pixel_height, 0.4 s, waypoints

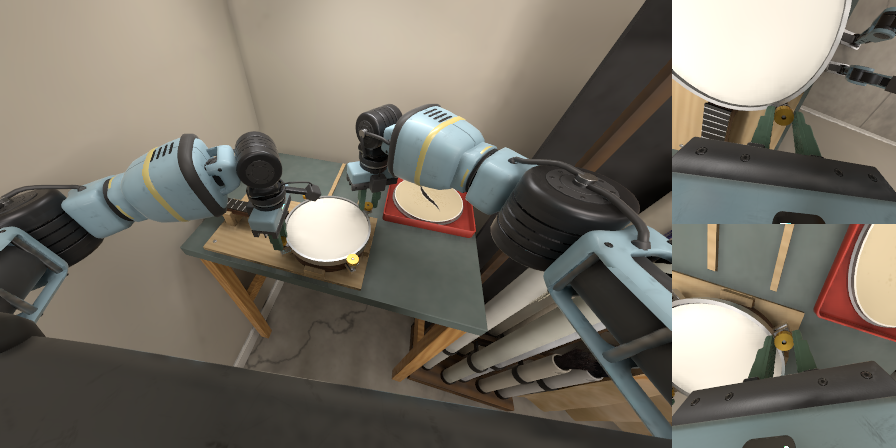R 84 426 446, 0 100 1, 97 0 25, 25. L -128 426 328, -1 100 -1, -11 -1 -99, 26. Base. Camera 503, 0 75 66, 100 0 0

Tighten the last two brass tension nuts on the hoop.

R367203075499584500495 L279239076500585499493 B500500500
